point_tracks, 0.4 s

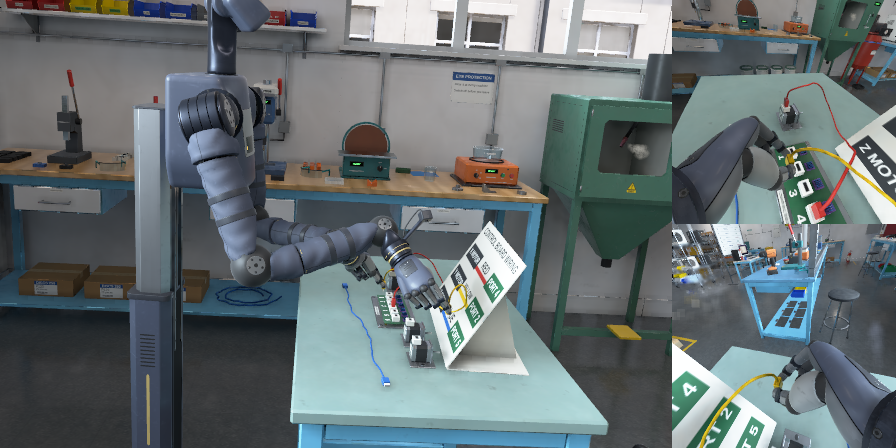R 242 183 1445, 61 76 23, 4 25 -97, 4, tips 15 33 124, 15 60 126, 7 45 64, -10 43 56, -22 41 51. L 130 166 1872, 61 76 20, 2 23 -97, 4, tips 15 -32 125, 16 -59 126, 6 -45 63, -10 -42 56, -22 -41 51. Base. Camera 679, 6 -97 -24
0: (412.6, 265.1, 1.418)
1: (443.1, 303.3, 1.457)
2: (445.4, 307.4, 1.433)
3: (0.015, 0.033, 0.124)
4: (0.015, 0.060, 0.126)
5: (0.007, 0.045, 0.064)
6: (-0.010, 0.043, 0.056)
7: (-0.022, 0.041, 0.051)
10: (354.8, 249.3, 1.848)
11: (380.6, 282.2, 1.860)
12: (379.8, 279.5, 1.884)
13: (0.015, -0.032, 0.125)
14: (0.016, -0.059, 0.126)
15: (0.006, -0.045, 0.063)
16: (-0.010, -0.042, 0.056)
17: (-0.022, -0.041, 0.051)
base: (0.000, 0.000, 0.000)

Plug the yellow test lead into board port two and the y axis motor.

0: (412.8, 265.3, 1.418)
1: (443.5, 303.8, 1.455)
2: (445.3, 307.2, 1.435)
3: (0.016, 0.042, 0.122)
4: (0.017, 0.051, 0.124)
7: (-0.021, 0.041, 0.051)
10: (361.9, 252.6, 1.849)
11: (387.6, 284.9, 1.866)
12: (386.6, 282.6, 1.885)
13: (0.016, -0.042, 0.122)
14: (0.018, -0.049, 0.123)
16: (-0.010, -0.043, 0.056)
17: (-0.021, -0.041, 0.051)
base: (0.000, 0.000, -0.001)
